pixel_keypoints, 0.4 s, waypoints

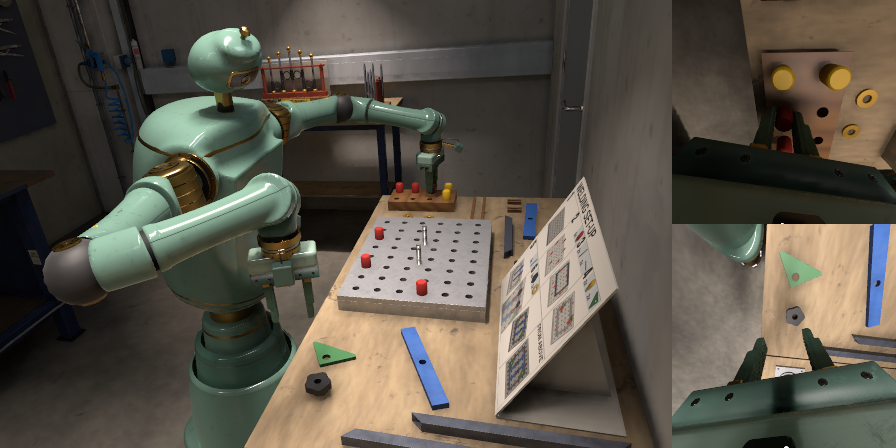R -75 150 895, 12 90 42, 99 -14 2, 50. L 305 -118 1658, 10 90 42, -51 41 -76, 23. Base. Camera 674, -10 -90 -42

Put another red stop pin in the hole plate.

L593378492593435494597430490 B500500500
